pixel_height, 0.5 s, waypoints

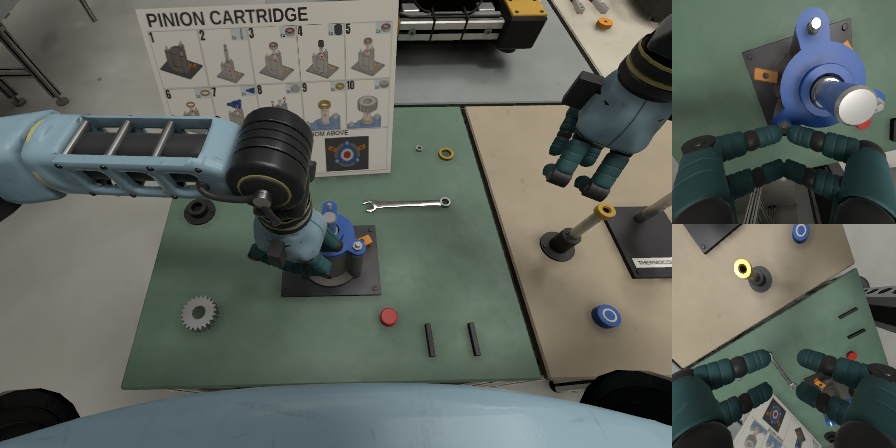R 286 328 260, -1 100 1, -49 0 -87, 22, tips 19 -19 109, 19 19 109, -19 19 109, -19 -19 109. L -55 440 189, 0 100 0, 97 0 -25, 3, tips 19 10 109, 19 -9 109, -19 -5 108, -19 6 107. Base. Camera 544, 0 87 49, 100 0 0

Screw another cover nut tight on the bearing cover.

R560172216500500500499t500500500i500500500m500500500r500500500 L289250103500637500497t500487489i500518482m500514486r500485487 B500500500
